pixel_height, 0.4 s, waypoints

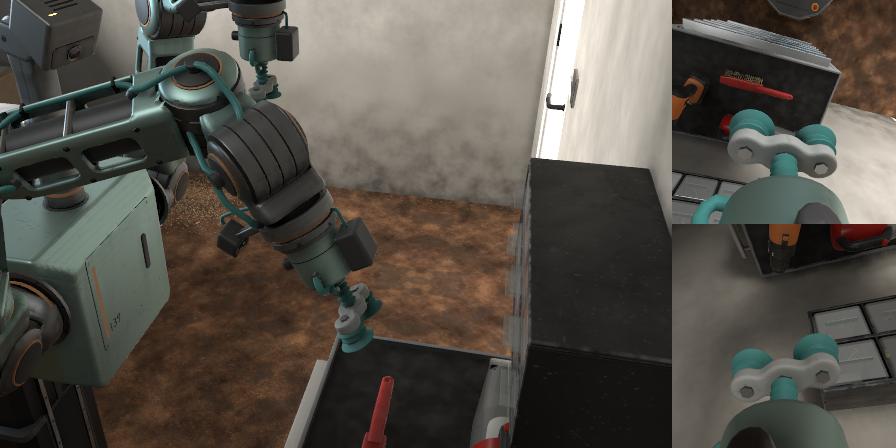R 23 425 510, 47 87 -15, 21 5 98, 40. L -97 345 867, 0 100 0, 23 0 97, 40. Camera 511, 0 52 85, 100 1 0

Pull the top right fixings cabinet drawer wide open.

R423332049489498449500 L262100166
